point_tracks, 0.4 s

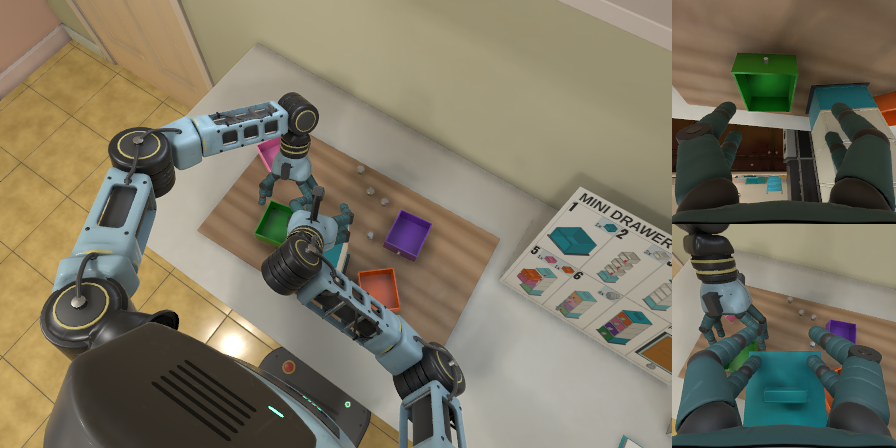R -22 -22 820, 19 -37 91, 96 25 -10, 53, tips 18 -35 131, 19 33 131, -19 34 131, -19 -34 131. L -109 -48 983, -14 78 62, 94 29 -15, 99, tips 19 58 131, 19 -58 132, -19 -58 131, -19 57 131. Base. Camera 1855, 0 -36 -93
0: (308.0, 236.8, 0.711)
1: (305.5, 207.1, 0.824)
2: (341.8, 216.3, 0.817)
3: (0.018, -0.035, 0.131)
4: (0.019, 0.033, 0.131)
5: (-0.019, 0.034, 0.131)
6: (-0.019, -0.034, 0.131)
10: (292.2, 156.8, 0.909)
11: (312.2, 209.6, 0.974)
12: (264.1, 194.8, 0.992)
13: (0.019, 0.058, 0.131)
14: (0.019, -0.058, 0.132)
15: (-0.019, -0.058, 0.131)
16: (-0.019, 0.057, 0.131)
base: (0.000, 0.000, 0.000)

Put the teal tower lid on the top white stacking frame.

0: (309.1, 239.0, 0.721)
1: (305.7, 209.0, 0.834)
2: (343.1, 218.4, 0.826)
3: (0.018, -0.036, 0.131)
4: (0.019, 0.036, 0.131)
5: (-0.019, 0.036, 0.131)
6: (-0.019, -0.036, 0.131)
10: (284.0, 155.1, 0.913)
11: (301.2, 208.2, 0.979)
12: (255.3, 191.9, 0.994)
13: (0.019, 0.057, 0.131)
14: (0.019, -0.057, 0.131)
15: (-0.019, -0.057, 0.131)
